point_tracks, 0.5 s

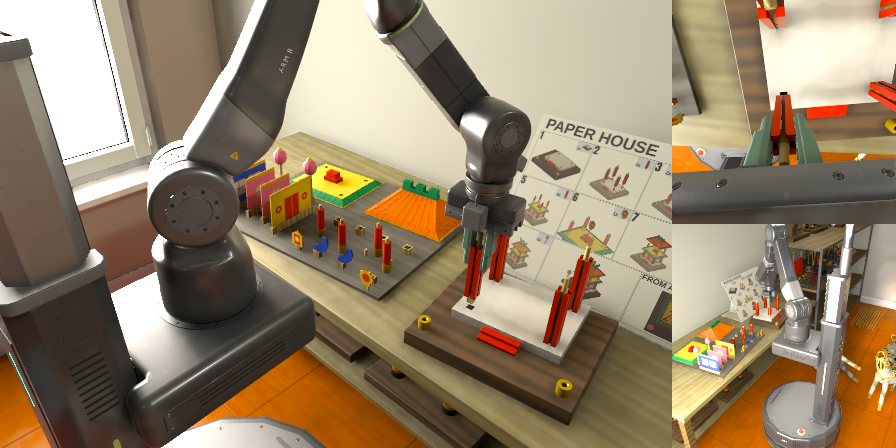R 233 56 866, 2 85 52, 78 31 -55, 19. Base. Camera 651, -2 -86 -52
0: (485.7, 192.8, 0.804)
1: (465.5, 253.1, 0.877)
2: (487.6, 261.5, 0.855)
base: (0.000, 0.000, 0.000)

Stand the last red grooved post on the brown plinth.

0: (484.5, 193.9, 0.806)
1: (466.0, 254.7, 0.877)
2: (485.2, 261.9, 0.859)
